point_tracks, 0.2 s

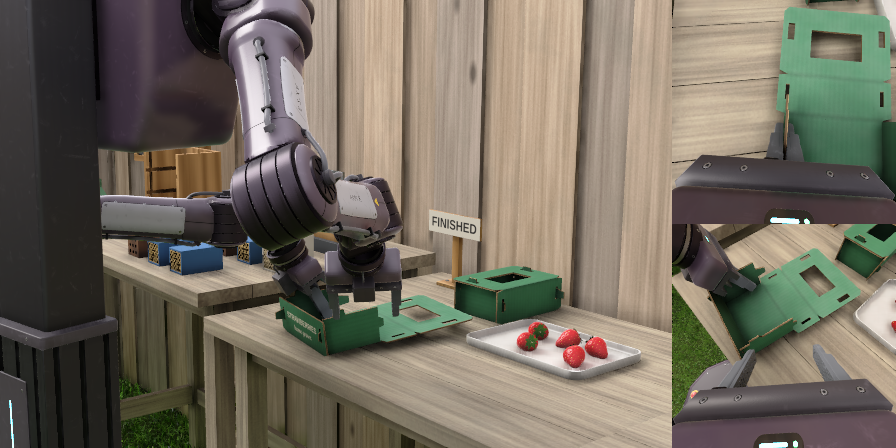R 46 133 1466, 6 65 75, 100 -5 -4, 81. L -19 157 1664, 46 80 39, 44 17 -88, 2. Base. Camera 480, 0 -98 -18
0: (361.4, 259.8, 1.376)
1: (332.4, 309.4, 1.468)
2: (397.1, 306.1, 1.464)
10: (291.8, 258.8, 1.618)
11: (327.0, 313.3, 1.655)
12: (321.6, 310.1, 1.674)
base: (0.000, 0.000, 0.000)

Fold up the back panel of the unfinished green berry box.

0: (395.4, 270.6, 1.387)
1: (370.2, 319.8, 1.473)
2: (408.5, 316.0, 1.481)
10: (286.1, 259.7, 1.616)
11: (325.9, 310.5, 1.655)
12: (321.0, 307.5, 1.673)
